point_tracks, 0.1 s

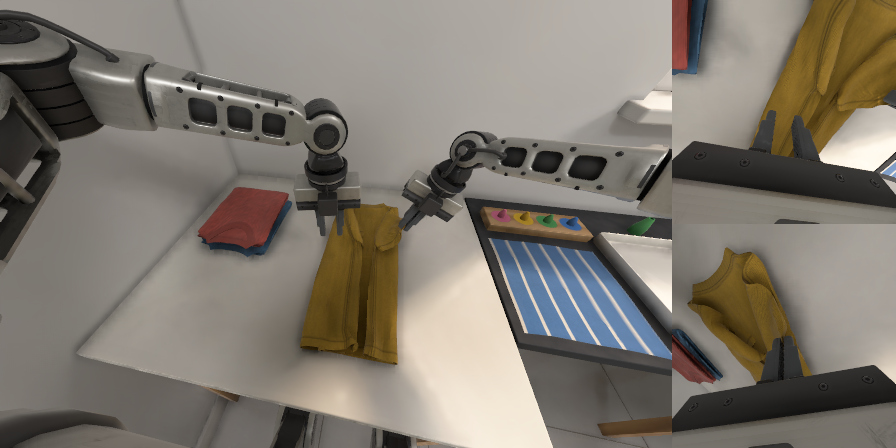R 167 0 536, -35 61 71, 86 51 -1, 4. L -10 10 464, 4 70 71, 100 -4 -2, 24. Base. Camera 438, 0 -71 -70
0: (438.7, 186.5, 0.451)
1: (400.4, 220.6, 0.536)
2: (408.9, 225.6, 0.536)
10: (326.2, 179.0, 0.379)
11: (340.7, 227.2, 0.464)
12: (319.7, 228.1, 0.464)
base: (0.000, 0.000, 0.000)

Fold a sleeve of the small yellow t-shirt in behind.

0: (442.3, 186.1, 0.452)
1: (400.8, 218.7, 0.535)
2: (410.0, 224.7, 0.536)
10: (334.4, 175.3, 0.394)
11: (347.9, 222.0, 0.480)
12: (327.6, 223.9, 0.479)
